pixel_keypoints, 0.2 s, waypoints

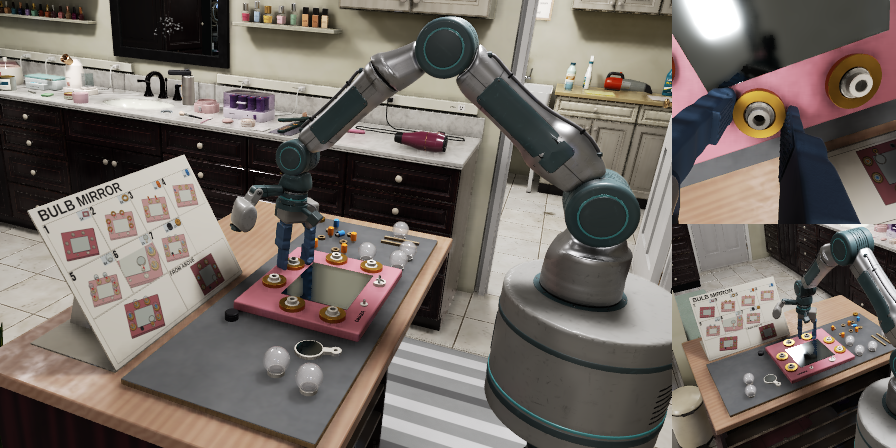R -117 88 1291, -15 94 32, -82 6 -57, 49. Base. Camera 609, 6 -93 -37

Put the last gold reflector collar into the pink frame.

R454483500463554503432559497 B500500500
